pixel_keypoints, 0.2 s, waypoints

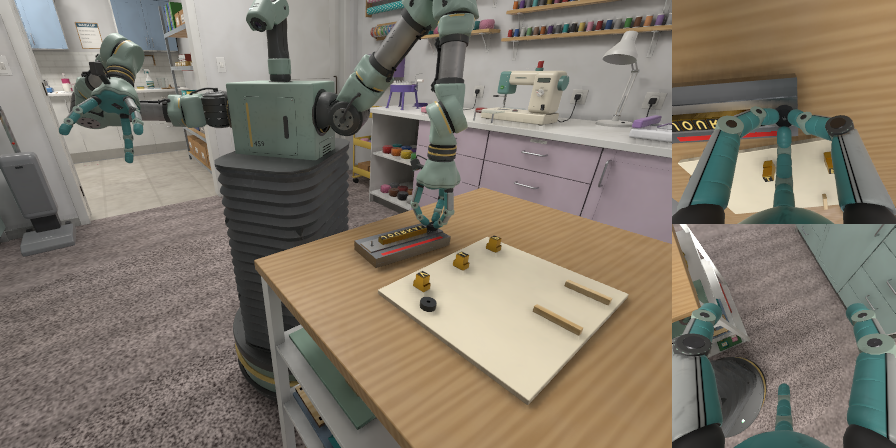R -502 -189 731, 9 95 -29, -92 19 34, 142, tips 0 -82 147, 71 41 147, -71 41 147. L 233 -9 782, 1 90 43, 61 -35 72, 14, tips 0 14 145, 13 -8 146, -14 -7 145. Base. Camera 1166, -1 -90 -43

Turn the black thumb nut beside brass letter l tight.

R283307500 L602421501598491492592494511t500497499i493504497m506504497 B500500500
